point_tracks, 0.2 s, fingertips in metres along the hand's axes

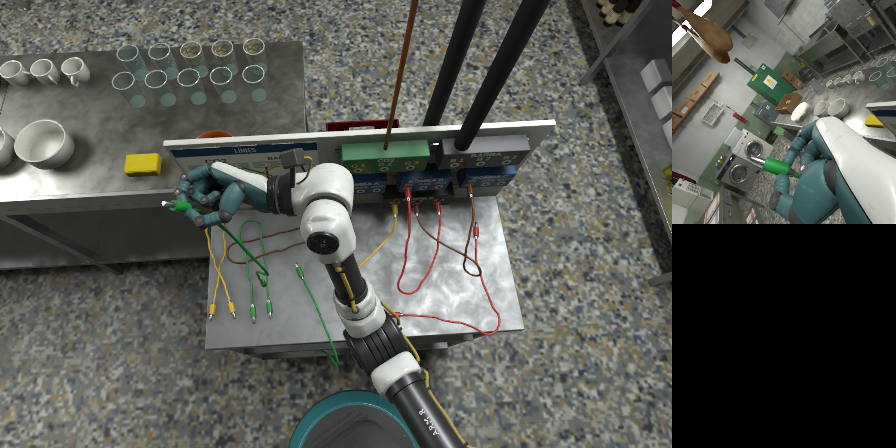R -230 -17 608, -81 56 -14, -57 -72 39, 3, tips 18 34 106, 18 58 108, 6 46 63, -10 44 56, -22 42 50. Base. Camera 2003, -1 -36 -93
0: (247.7, 167.5, 0.625)
1: (182.7, 217.5, 0.604)
2: (176.0, 206.2, 0.613)
3 thumb: (0.018, 0.034, 0.106)
4 index: (0.018, 0.058, 0.108)
5 middle: (0.006, 0.046, 0.063)
6 ring: (-0.010, 0.044, 0.056)
7 little: (-0.022, 0.042, 0.050)
base: (0.000, 0.000, 0.000)

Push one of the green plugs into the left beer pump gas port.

0: (247.6, 167.5, 0.625)
1: (182.1, 216.7, 0.604)
2: (176.3, 207.0, 0.612)
3 thumb: (0.019, 0.044, 0.100)
4 index: (0.020, 0.047, 0.101)
6 ring: (-0.011, 0.044, 0.055)
7 little: (-0.022, 0.042, 0.051)
